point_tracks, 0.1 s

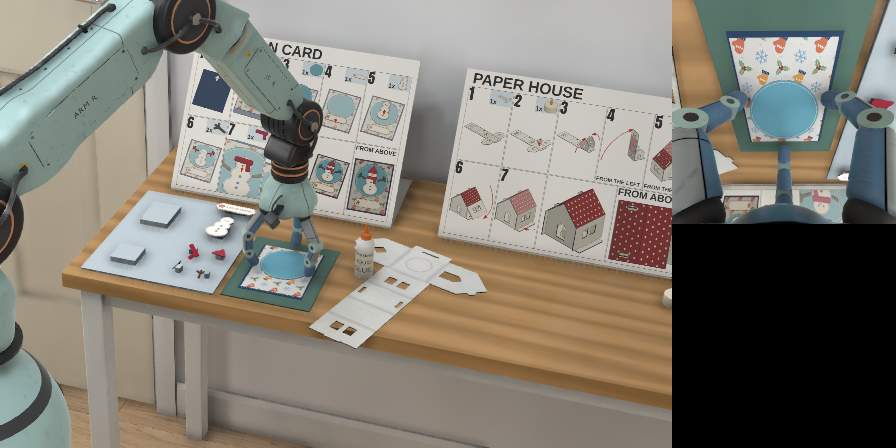R -82 51 1861, -5 86 50, -70 -39 59, 92, tips 0 -54 147, 47 27 146, -46 27 147. Base. Camera 1014, 5 -86 -50
0: (287.9, 190.5, 1.801)
1: (308.7, 267.7, 1.828)
2: (263.2, 240.3, 1.895)
3: (0.000, -0.054, 0.147)
4: (0.047, 0.027, 0.146)
5: (-0.046, 0.027, 0.147)
base: (0.000, 0.000, 0.000)

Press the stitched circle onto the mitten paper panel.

0: (287.9, 190.2, 1.801)
1: (307.7, 266.9, 1.829)
2: (264.1, 240.6, 1.893)
3: (0.000, -0.048, 0.147)
4: (0.041, 0.024, 0.146)
5: (-0.041, 0.024, 0.147)
